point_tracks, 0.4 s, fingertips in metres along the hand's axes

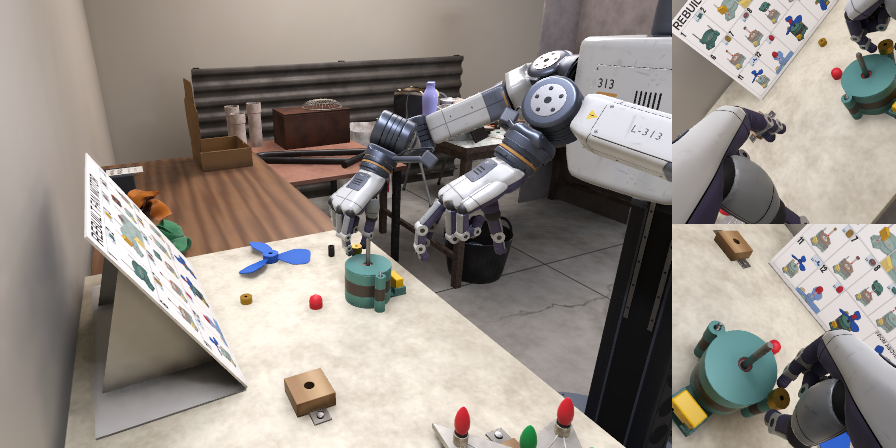R 39 41 896, -1 92 39, -74 25 -63, 13, tips 14 27 124, 16 66 126, 6 44 69, -10 40 61, -21 40 55. L 182 35 694, 2 93 38, 100 -5 5, 96, tips 15 11 123, 24 -104 125, 6 -104 125, -10 -40 66, -21 -39 60. Base. Camera 462, -2 -92 -38
0: (357.5, 183.8, 0.850)
1: (361.8, 242.3, 0.906)
2: (349.3, 247.3, 0.886)
3 thumb: (0.014, 0.027, 0.124)
4 index: (0.016, 0.066, 0.126)
5 middle: (0.006, 0.044, 0.069)
6 ring: (-0.010, 0.040, 0.061)
7 little: (-0.021, 0.040, 0.055)
10: (467.1, 167.2, 0.649)
11: (499.3, 245.3, 0.697)
12: (420.8, 249.1, 0.691)
13 thumb: (0.015, 0.011, 0.123)
14 index: (0.024, -0.104, 0.125)
15 middle: (0.006, -0.104, 0.125)
16 ring: (-0.010, -0.040, 0.066)
17 little: (-0.021, -0.039, 0.060)
base: (0.000, 0.000, 0.000)

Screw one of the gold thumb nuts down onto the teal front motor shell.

0: (356.7, 183.0, 0.851)
1: (357.8, 241.7, 0.907)
2: (352.4, 247.0, 0.885)
3 thumb: (0.015, 0.030, 0.124)
4 index: (0.015, 0.059, 0.125)
5 middle: (0.006, 0.044, 0.074)
6 ring: (-0.010, 0.040, 0.066)
7 little: (-0.022, 0.039, 0.060)
10: (467.0, 167.3, 0.649)
11: (499.2, 245.4, 0.697)
12: (420.9, 249.2, 0.691)
14 index: (0.024, -0.105, 0.125)
